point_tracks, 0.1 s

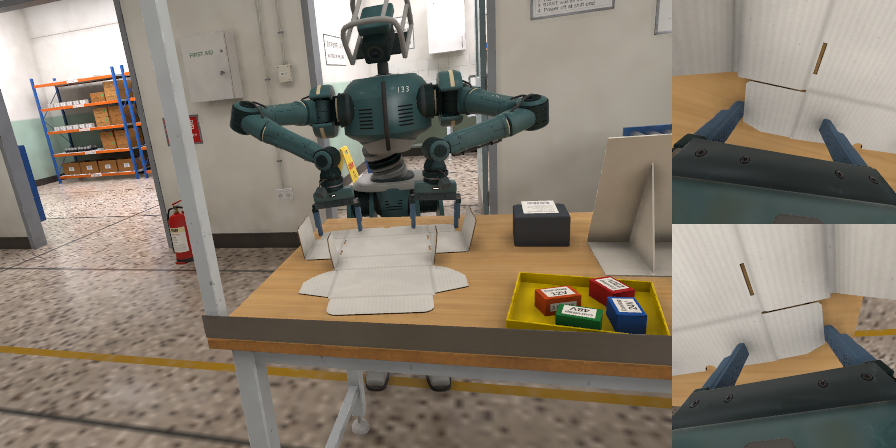R 12 15 1351, 18 95 27, -98 13 18, 106. L 277 -1 1305, 5 96 29, -99 1 14, 106. Base. Camera 414, -11 -95 -28
0: (331.8, 188.4, 1.318)
1: (360.5, 225.4, 1.340)
2: (318.1, 230.9, 1.362)
10: (434.2, 180.7, 1.270)
11: (410.9, 222.7, 1.314)
12: (456.6, 222.4, 1.296)
base: (0.000, 0.000, 0.000)

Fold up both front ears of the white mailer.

0: (332.5, 186.3, 1.317)
1: (362.2, 222.6, 1.337)
2: (320.4, 229.4, 1.360)
10: (433.3, 178.4, 1.269)
11: (409.3, 220.1, 1.313)
12: (454.6, 220.7, 1.296)
